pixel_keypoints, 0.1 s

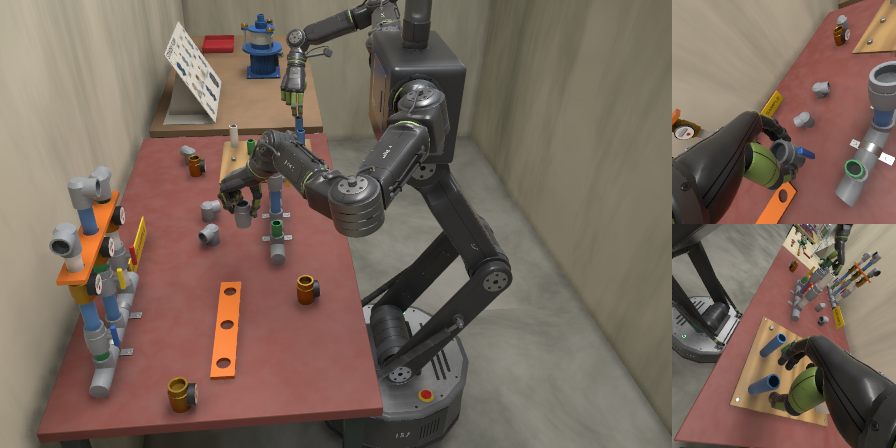R -123 -379 1926, -2 83 56, -9 56 -83, 43, tips 15 18 125, 24 76 125, 6 76 125, -10 40 66, -21 39 59. L -219 -35 1377, -2 82 58, 93 23 -30, 33, tips 16 -24 124, 24 -72 125, 6 -73 125, -10 -43 56, -22 -42 51. Base. Camera 1702, 2 -82 -57

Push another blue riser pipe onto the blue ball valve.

R462277500464324498461333502t500500500i500500499r500501500l500500500 L413406506422474506410467506t502482495i499510498m500509497r500500500l501501500 B500500500
